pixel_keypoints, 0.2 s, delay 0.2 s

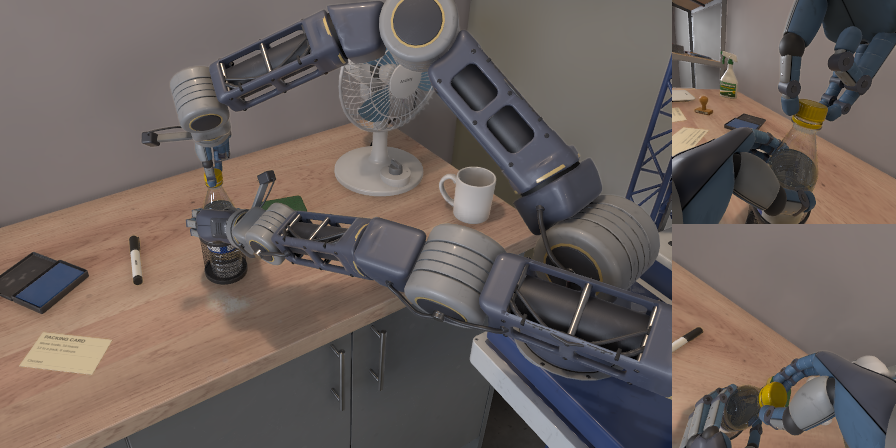R -213 -88 1088, 0 80 60, -8 -60 80, 28, tips 13 18 104, 20 59 105, 5 58 105, -8 36 47. L -211 -18 1137, -7 -14 99, 100 -6 6, 54, tips 13 -7 105, 18 -73 105, 3 -74 105, -10 -72 102. Camera 798, -1 -80 -60

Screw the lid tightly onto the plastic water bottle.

R368331501376437498378412503t500497500i500503500m500504500r500499503 L375498501400483500367486501t498476496i499514499m500506499r500504500
